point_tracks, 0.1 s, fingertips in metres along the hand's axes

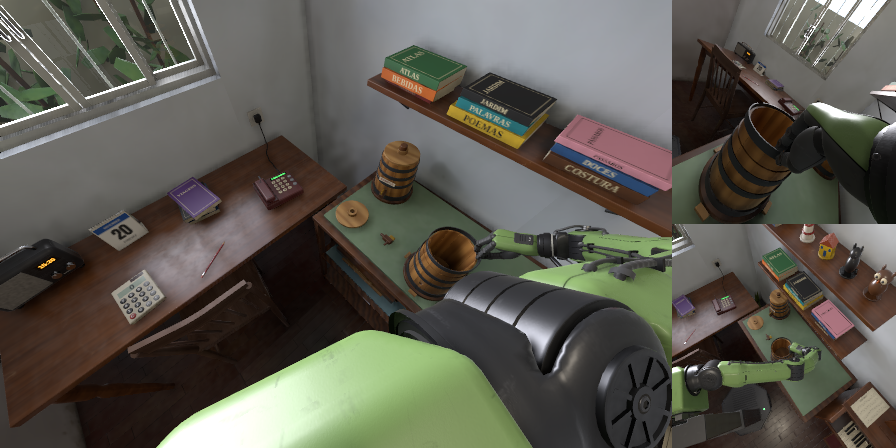R 441 94 703, -26 44 86, -86 -51 0, 0, tips 14 41 124, 24 50 126, 6 53 125, -10 43 56. Base. Camera 1663, 0 -54 -84
0: (517.9, 239.3, 0.600)
1: (483.4, 255.8, 0.703)
2: (477.8, 252.4, 0.703)
3 thumb: (0.014, 0.041, 0.124)
4 index: (0.024, 0.050, 0.126)
5 middle: (0.006, 0.053, 0.125)
6 ring: (-0.010, 0.043, 0.056)
base: (0.000, 0.000, 0.000)

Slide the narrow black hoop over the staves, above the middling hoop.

0: (518.3, 239.2, 0.600)
1: (483.5, 255.7, 0.703)
2: (477.9, 252.3, 0.703)
3 thumb: (0.014, 0.040, 0.124)
4 index: (0.024, 0.051, 0.126)
5 middle: (0.006, 0.054, 0.125)
6 ring: (-0.010, 0.042, 0.057)
